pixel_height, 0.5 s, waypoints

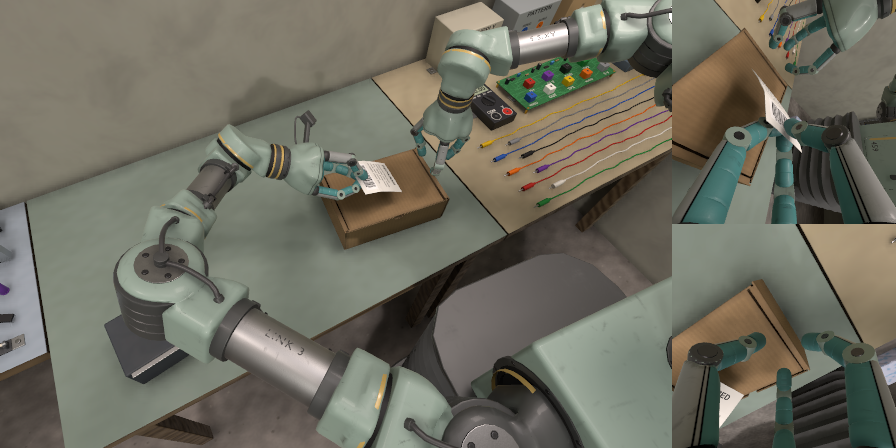R 215 639 556, 0 100 0, 77 0 -64, 44, tips 0 -30 147, 26 15 146, -26 15 146. L 48 598 469, 89 43 13, 42 -90 7, 0, tips 0 8 145, 5 -2 145, -5 -2 145. Base. Camera 763, 1 85 52, 100 -1 0

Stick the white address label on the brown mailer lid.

R434157124500500500501i500500500m500500500 L373168147501515500536t500475482i469517471m530517471 B500500500
